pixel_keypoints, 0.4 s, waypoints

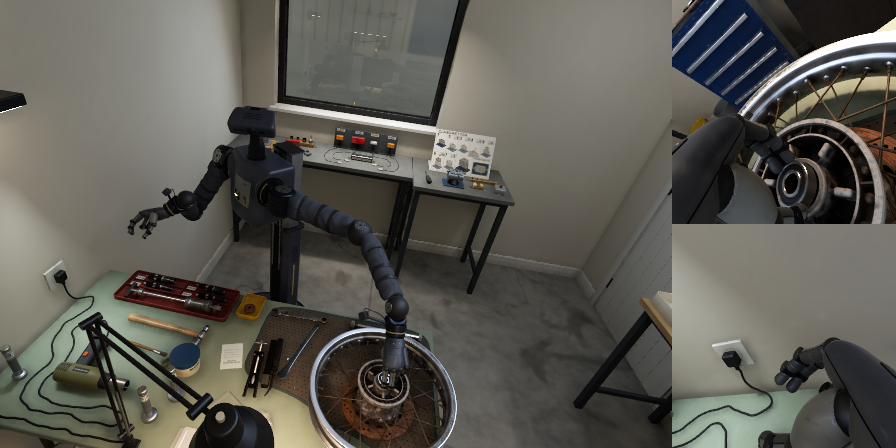R -774 36 1462, -33 87 -36, -94 -27 22, 47, tips 15 16 124, 24 77 125, 6 78 125, -10 40 66, -21 39 60. L 154 476 1156, -7 86 51, 5 -51 86, 38, tips 15 -19 124, 24 -74 125, 6 -72 125, -10 -43 56, -22 -41 51. Base. Camera 1157, 11 -83 -54

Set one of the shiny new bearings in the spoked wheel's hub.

R318473500t500500500i500500500r500500500l500500500 L551687499548718492548734507t502486497i499509498m500505499r500500500l501500501 B500500500
